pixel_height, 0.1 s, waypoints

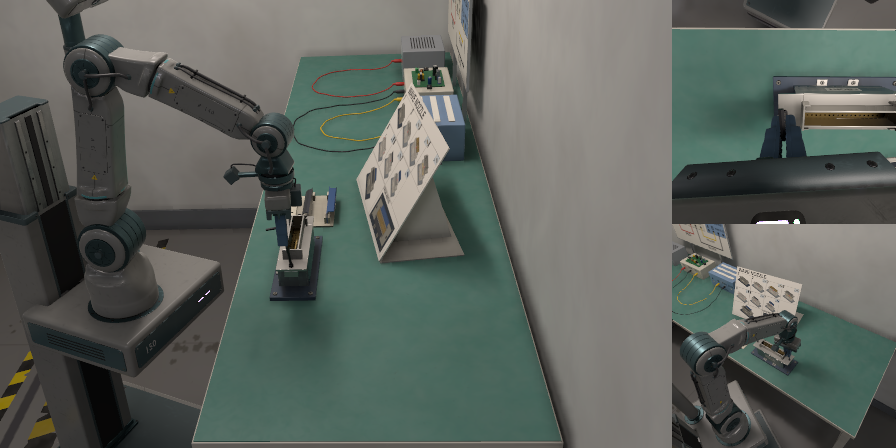R -144 771 1317, 0 100 0, -5 0 100, 5. Base. Camera 909, -2 49 87, 100 5 0

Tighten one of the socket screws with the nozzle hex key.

R282237139500500500525 B500500500
